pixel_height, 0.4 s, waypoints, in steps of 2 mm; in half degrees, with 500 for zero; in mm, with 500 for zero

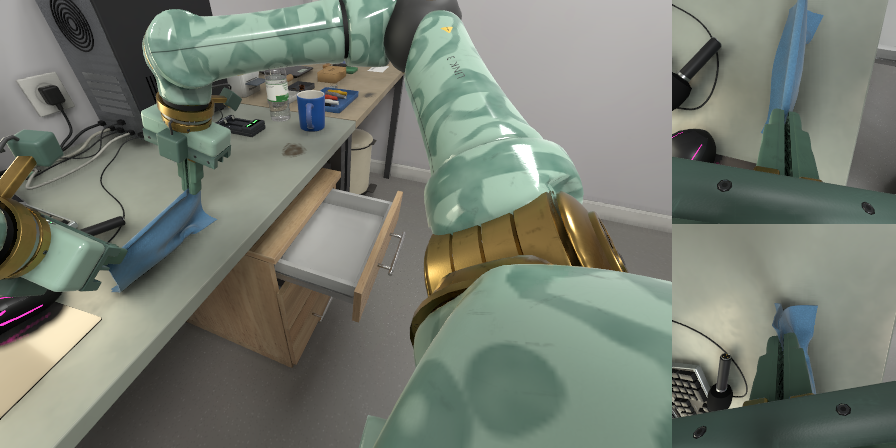R -245 270 415, -29 95 8, 92 30 -24, 3. L -286 267 252, -7 78 63, 92 30 -27, 2. Camera 1091, 0 65 76, 100 0 0

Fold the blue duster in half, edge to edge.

R158159431498500489503 L061222432497500489503
